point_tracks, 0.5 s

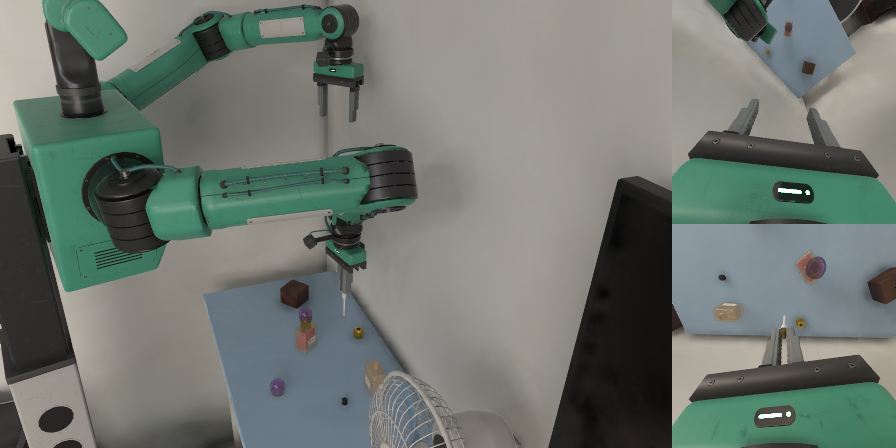R 21 153 1378, -2 89 46, -53 -40 75, 9. L 4 -263 1340, -1 89 45, -84 -25 48, 72. Base. Camera 975, 1 -89 -46
0: (345.0, 242.6, 1.323)
1: (346.8, 288.1, 1.367)
2: (340.5, 282.4, 1.389)
10: (337.5, 61.5, 1.286)
11: (320.8, 109.9, 1.362)
12: (353.2, 116.0, 1.318)
base: (0.000, 0.000, 0.000)

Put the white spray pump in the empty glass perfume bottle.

0: (375.1, 267.8, 1.231)
1: (375.7, 315.4, 1.276)
2: (369.2, 309.6, 1.296)
10: (337.7, 61.4, 1.285)
11: (321.0, 109.8, 1.361)
12: (353.4, 116.0, 1.317)
